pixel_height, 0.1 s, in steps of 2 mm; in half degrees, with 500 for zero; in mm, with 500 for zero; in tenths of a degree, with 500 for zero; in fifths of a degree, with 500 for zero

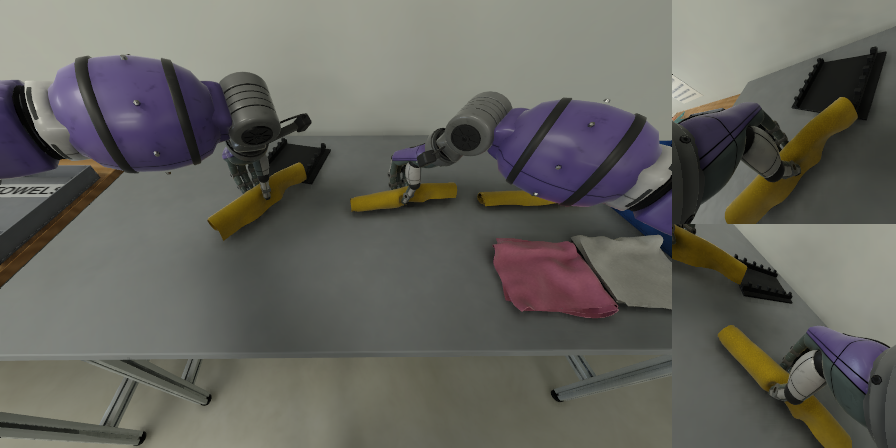R 148 346 436, 0 100 0, -43 0 90, 23, tips 18 25 125, 19 65 126, 4 61 126, -13 57 121. L -168 320 418, 0 100 0, 62 0 -78, 22, tips 20 -22 125, 20 -61 126, 3 -57 127, -13 -53 122. Base. Head 0 46. Camera 1238, 0 72 70, 100 0 0

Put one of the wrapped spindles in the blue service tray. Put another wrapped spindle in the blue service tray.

R401186454500500500485t501541483i501475491m501488495r501496498 L257187460500500500486t499463487i500521492m501513494r501504498 B500500500 E500499
